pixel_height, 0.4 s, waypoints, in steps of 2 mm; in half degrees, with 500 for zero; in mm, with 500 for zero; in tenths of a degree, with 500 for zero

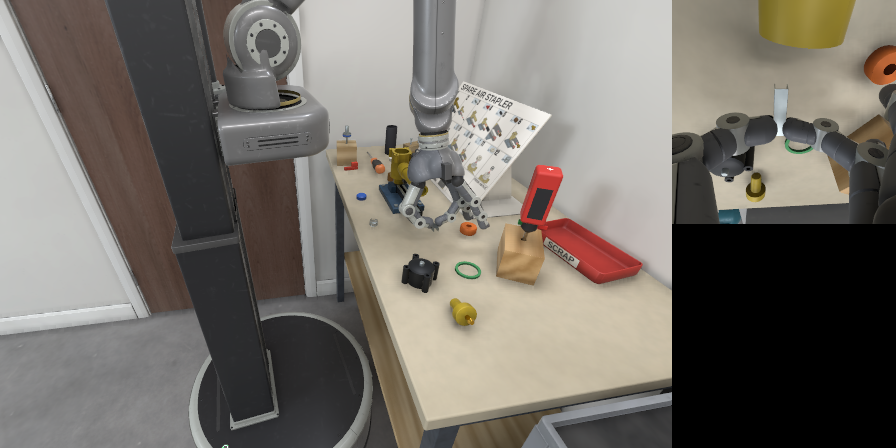R 220 415 633, 12 98 -19, 98 -9 18, 4, tips 0 -18 158, 30 95 176, 0 9 160, -30 98 175. Base. Camera 1295, -1 54 84, 100 1 0

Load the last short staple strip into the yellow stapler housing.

R433226435500500500496t500506497i500500500m500491495r500500500 B500500500
